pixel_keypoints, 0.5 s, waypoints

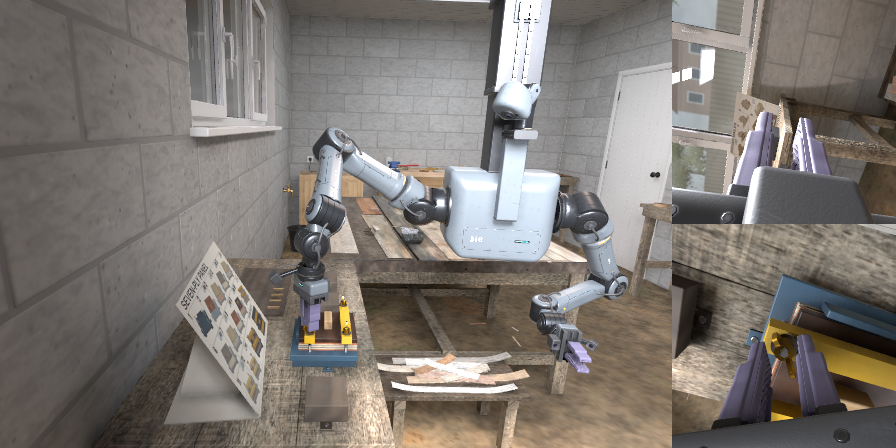R -65 248 1001, -3 97 24, -52 -22 83, 24. L 635 359 1029, -14 24 -96, -3 97 25, 20. Base. Camera 597, 3 -97 -24

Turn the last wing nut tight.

R474579500470650503476641498 L725670500 B500500500
